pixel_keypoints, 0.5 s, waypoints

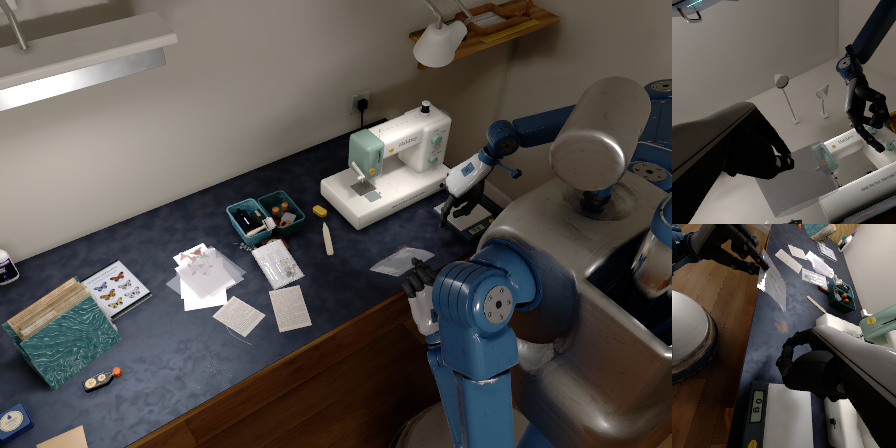R 418 -38 1782, 21 66 72, -96 28 3, 0, tips 46 111 134, 41 156 172, 8 57 91, -14 53 84, -31 54 77. L 228 123 1609, -36 -64 68, -1 73 68, 0, tips 21 -60 178, 23 -79 179, 9 -64 89, -15 -61 79, -31 -59 72. Camera 1328, 3 -71 -70

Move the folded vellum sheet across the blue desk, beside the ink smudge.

R628441500t501500500i500499500m500500500r500500500l500500500 L618604544598565544599556541t501486495i502514495m500500500r500500500l501501501
